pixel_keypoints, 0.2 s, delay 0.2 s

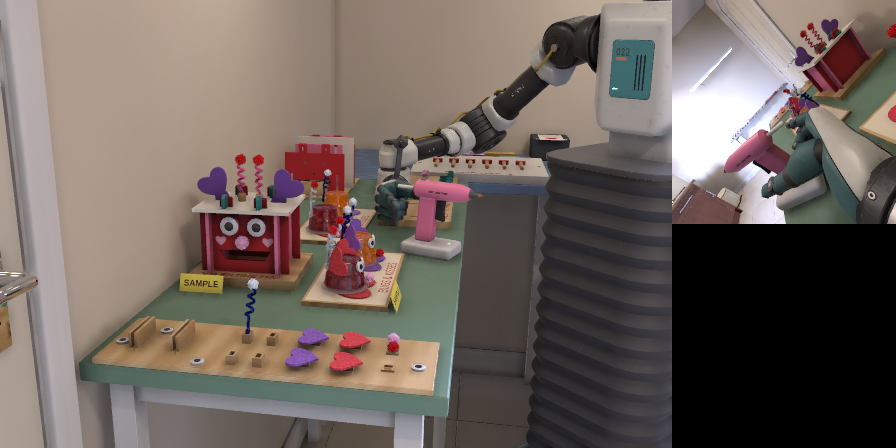R 157 -40 1422, 56 29 -77, -82 8 -57, 68, tips 15 -10 124, 15 102 125, 6 44 74, -10 40 67, -22 39 62. Base. Camera 434, 0 -96 -27

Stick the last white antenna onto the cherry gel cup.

R511393525554430526529439543t500521501i500482500m500500500r500500499l501500498 B500500500
